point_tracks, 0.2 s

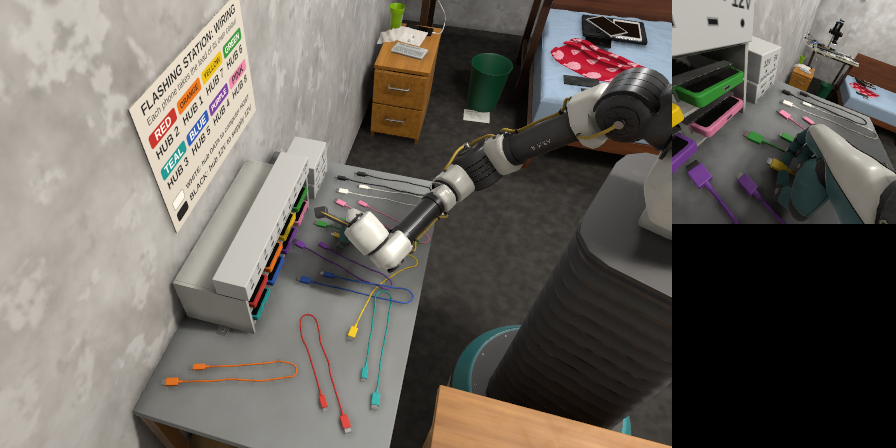R 14 37 1242, -33 53 78, 28 -74 62, 1, tips 17 34 106, 19 56 108, 6 45 63, -10 43 55, -22 42 51. Base. Camera 1768, 0 -65 -76
0: (357.7, 211.7, 1.148)
1: (339.4, 240.9, 1.235)
2: (341.6, 234.6, 1.248)
3: (0.017, 0.034, 0.106)
4: (0.019, 0.056, 0.108)
5: (0.006, 0.045, 0.063)
6: (-0.010, 0.043, 0.055)
7: (-0.022, 0.042, 0.051)
base: (0.000, 0.000, 0.000)

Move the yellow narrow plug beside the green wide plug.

0: (357.7, 211.7, 1.148)
1: (339.4, 240.7, 1.236)
2: (341.5, 234.8, 1.248)
3: (0.017, 0.035, 0.106)
4: (0.019, 0.055, 0.107)
7: (-0.021, 0.041, 0.051)
